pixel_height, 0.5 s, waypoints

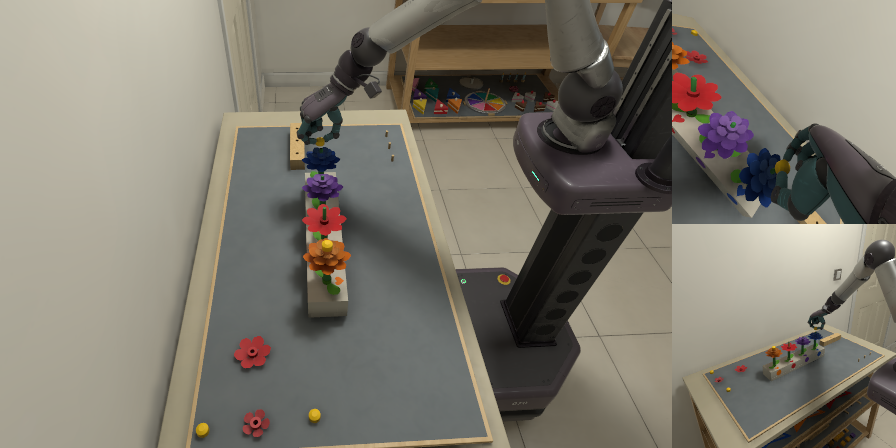R -25 630 871, 0 100 0, -95 0 -32, 8, tips 17 31 107, 18 62 108, 7 45 63, -10 43 56, -22 41 51. Base. Camera 819, 1 72 70, 100 -2 0

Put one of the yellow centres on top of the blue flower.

R320145182500500500492t500505498i501494497m500499500r500500500l500500500 B500500500
